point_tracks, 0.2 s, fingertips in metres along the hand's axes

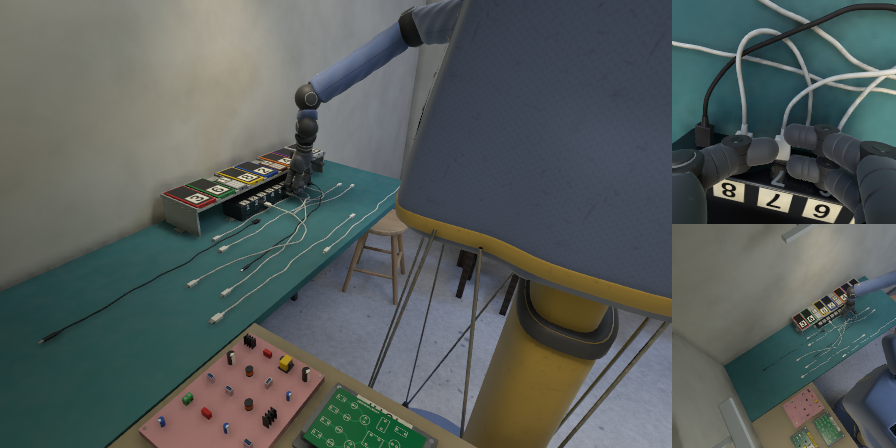R -146 -135 1442, -18 75 64, -45 52 -73, 5, tips 0 -16 160, 15 9 163, -15 14 160. Base. Camera 629, 5 -87 -49
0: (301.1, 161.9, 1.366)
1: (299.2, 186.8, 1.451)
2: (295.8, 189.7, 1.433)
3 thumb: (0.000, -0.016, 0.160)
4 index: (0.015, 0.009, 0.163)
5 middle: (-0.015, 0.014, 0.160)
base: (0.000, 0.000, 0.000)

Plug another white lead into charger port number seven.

0: (301.9, 161.3, 1.373)
1: (298.2, 187.0, 1.453)
2: (295.7, 189.1, 1.438)
3 thumb: (0.000, 0.005, 0.145)
4 index: (0.015, -0.010, 0.149)
5 middle: (-0.015, -0.003, 0.151)
